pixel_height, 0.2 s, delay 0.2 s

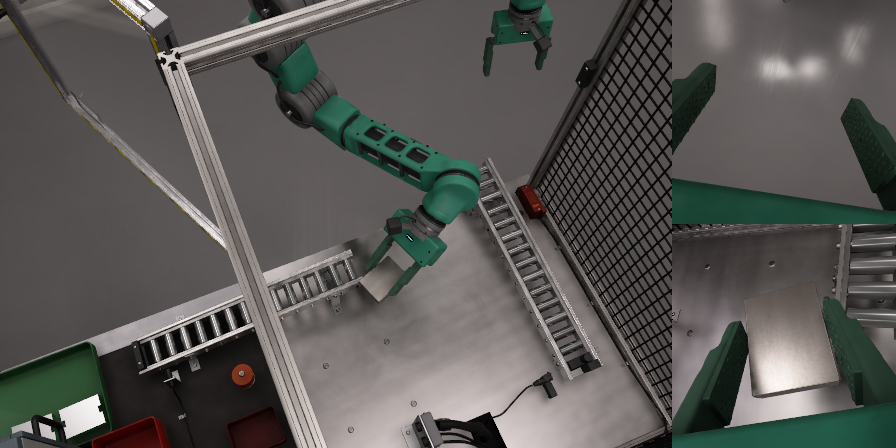R 70 1243 441, -56 63 -53, -64 8 77, 59. L 367 1188 913, 5 99 -14, -99 3 -11, 104. Base. Camera 1387, -1 91 41, 100 2 0

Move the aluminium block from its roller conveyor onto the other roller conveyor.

R341269140499533499485 L512065200 B500500500
